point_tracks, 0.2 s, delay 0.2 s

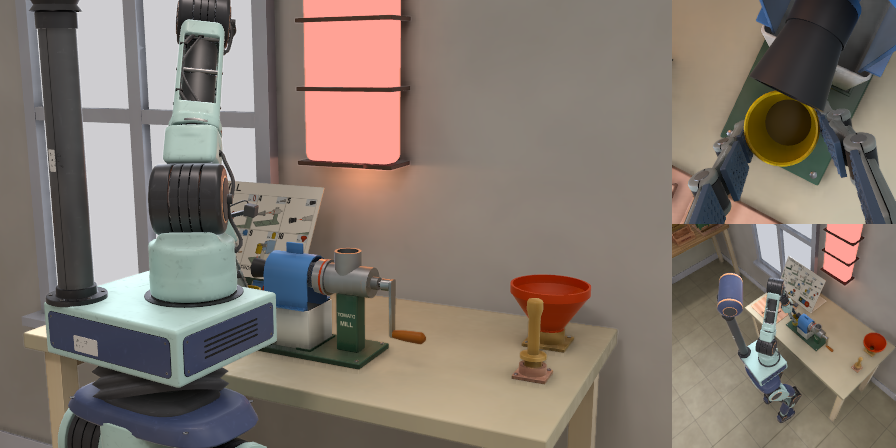R -191 147 1742, 34 91 25, 20 19 -96, 56. Base. Camera 573, -1 -98 -20
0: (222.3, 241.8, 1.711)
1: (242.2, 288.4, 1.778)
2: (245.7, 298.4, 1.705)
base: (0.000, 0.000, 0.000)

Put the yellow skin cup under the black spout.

0: (226.1, 242.5, 1.710)
1: (246.0, 289.4, 1.775)
2: (249.5, 298.7, 1.706)
